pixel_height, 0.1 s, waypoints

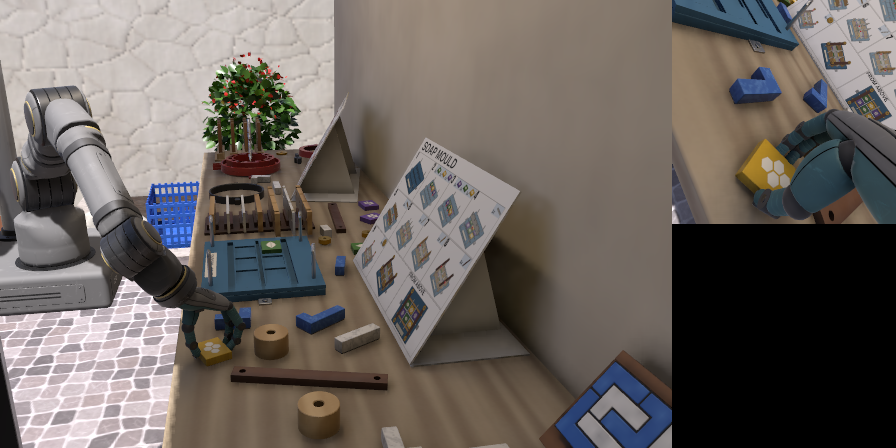R -191 473 824, 0 100 0, 83 0 55, 37, tips 13 15 104, 18 64 105, 3 64 105. Base. Camera 490, 0 32 95, 100 0 0

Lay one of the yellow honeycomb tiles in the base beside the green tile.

R210335035500501500485t502520495i500487497m500492498 B500500500
